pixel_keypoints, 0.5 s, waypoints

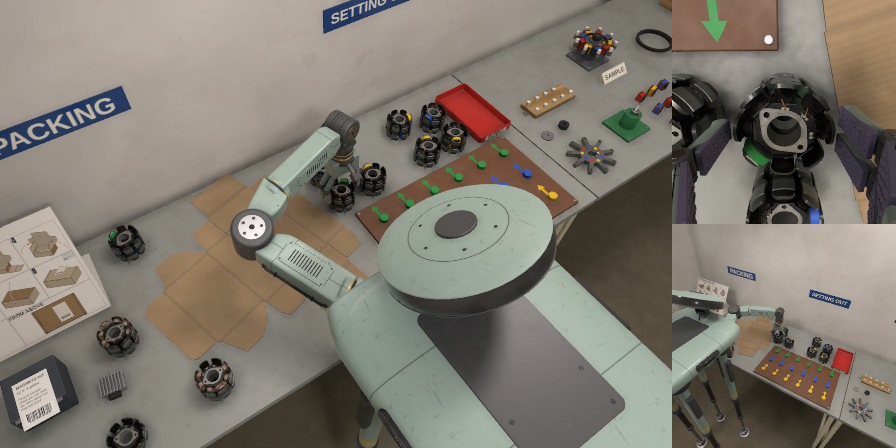R 15 -102 1497, 0 57 82, -85 44 -30, 93. Base. Camera 1225, 0 -58 -82

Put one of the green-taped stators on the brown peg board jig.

R504408503517438501491458505 B500500500
